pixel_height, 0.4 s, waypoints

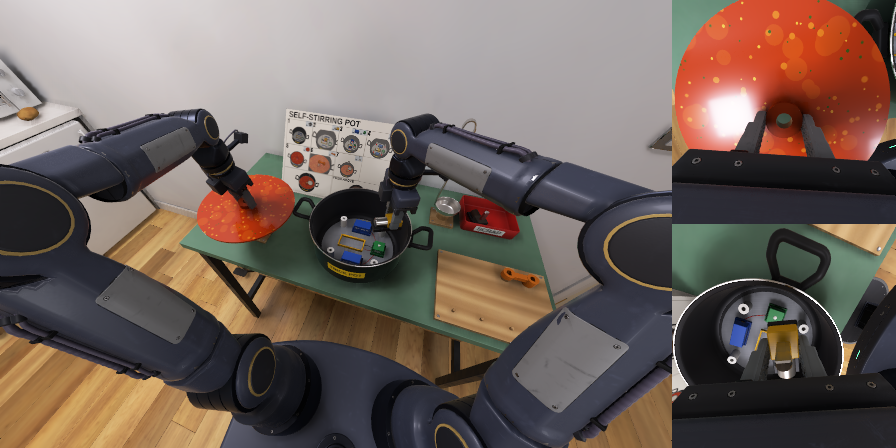R 145 434 381, 0 100 -1, 10 -1 -99, 33. L -252 433 448, 10 98 14, 84 0 -55, 43. Base. Camera 610, 0 77 64, 100 0 0

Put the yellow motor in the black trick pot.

R362215147501524500488 L244199177500500500488 B500500500
